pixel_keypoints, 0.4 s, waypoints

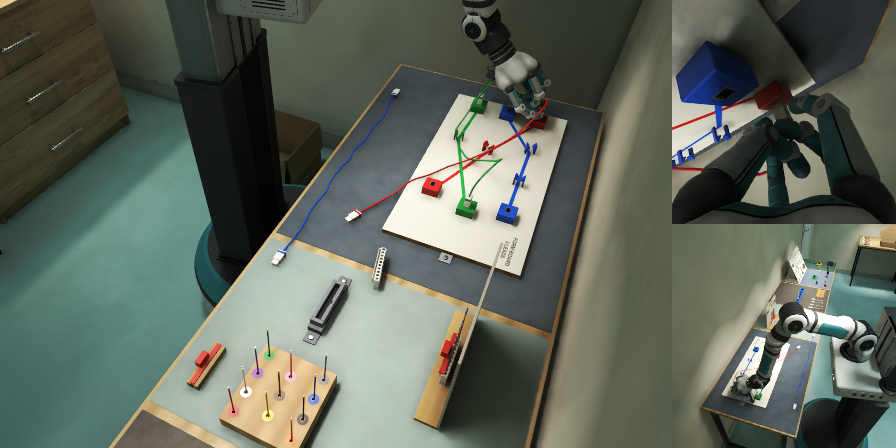R 495 -281 1272, 63 73 24, 62 -29 -73, 20, tips 0 29 98, 21 -6 147, 6 -11 116, -5 -12 115, -22 -7 147. Base. Camera 1582, -1 -68 -73

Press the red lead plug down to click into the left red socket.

R677257489696323491714310487t500500502i500500500m485498484r515498483l501500500 B500500500
